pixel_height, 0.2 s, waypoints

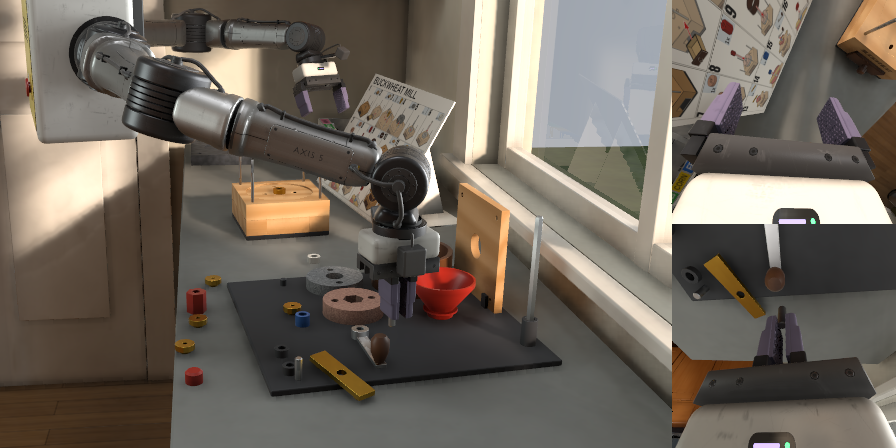R 89 452 1092, 0 100 0, 93 0 38, 8. L -19 362 2071, 28 88 -39, -81 0 -58, 94. Base. Camera 563, 1 30 95, 100 -2 0

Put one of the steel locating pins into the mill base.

R389268150500508500492 L323107201 B500500500
